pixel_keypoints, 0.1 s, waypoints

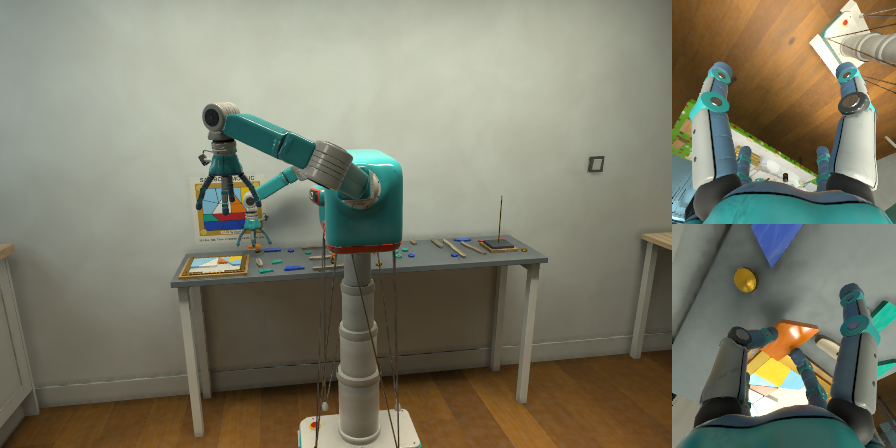R -393 92 2264, 3 96 27, 9 27 -96, 23, tips 0 -18 123, 76 0 122, 0 19 123, -75 0 122. L -268 -49 1183, 2 97 26, -11 -26 96, 126, tips 0 73 123, 73 0 123, 0 -73 123, -73 0 123. Base. Camera 738, -2 -97 -26

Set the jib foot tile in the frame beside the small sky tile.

R416491500418526497417528503t500511495i501500500m500484492r500500500 L389398500396460500389479500 B586500493
